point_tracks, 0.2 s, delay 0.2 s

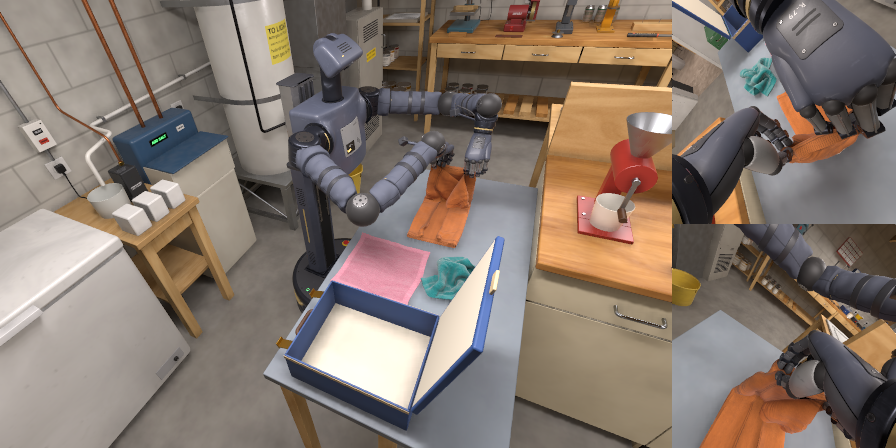R 362 -214 1258, 19 59 78, 42 -77 48, 2, tips 16 41 122, 21 57 124, 4 60 124, -13 55 121, -28 58 109. L 468 -186 1211, 19 59 79, 41 -78 48, 1, tips 16 -40 122, 21 -56 124, 4 -57 124, -13 -54 121, -27 -56 109. Base. Camera 854, -9 -76 -64
0: (435.6, 138.4, 1.164)
1: (433.6, 166.4, 1.253)
2: (435.3, 162.2, 1.264)
3: (0.016, 0.041, 0.122)
4: (0.021, 0.057, 0.124)
5: (0.004, 0.060, 0.124)
6: (-0.013, 0.055, 0.121)
7: (-0.028, 0.058, 0.109)
10: (473.0, 143.6, 1.117)
11: (469.4, 167.7, 1.216)
12: (468.0, 172.0, 1.206)
13: (0.016, -0.040, 0.122)
14: (0.021, -0.056, 0.124)
15: (0.004, -0.057, 0.124)
16: (-0.013, -0.054, 0.121)
17: (-0.027, -0.056, 0.109)
base: (0.000, 0.000, 0.000)

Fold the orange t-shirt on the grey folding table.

0: (431.7, 147.9, 1.142)
1: (430.4, 174.4, 1.235)
2: (432.1, 170.1, 1.244)
3: (0.016, 0.042, 0.122)
5: (0.004, 0.060, 0.125)
10: (469.3, 153.4, 1.095)
11: (466.7, 176.1, 1.196)
12: (465.3, 180.4, 1.188)
13: (0.016, -0.042, 0.122)
14: (0.021, -0.055, 0.123)
